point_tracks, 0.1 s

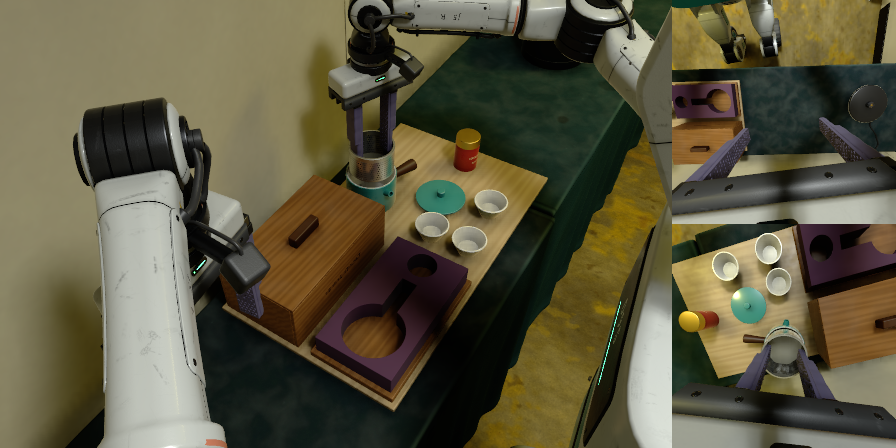R 61 -129 1059, 4 69 73, -85 41 -34, 48. L -120 128 595, 4 68 73, -47 66 -59, 128. Base. Camera 814, -4 -68 -73
0: (370.4, 88.0, 0.971)
1: (386.9, 140.1, 1.070)
2: (353.8, 154.9, 1.047)
10: (182.0, 279.8, 0.508)
11: (160.9, 422.6, 0.552)
12: (251.9, 300.6, 0.639)
base: (0.000, 0.000, 0.000)

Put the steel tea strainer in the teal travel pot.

0: (370.0, 89.7, 0.975)
1: (387.8, 140.8, 1.075)
2: (351.9, 156.9, 1.050)
10: (182.0, 279.9, 0.508)
11: (160.9, 422.8, 0.552)
12: (251.8, 300.8, 0.639)
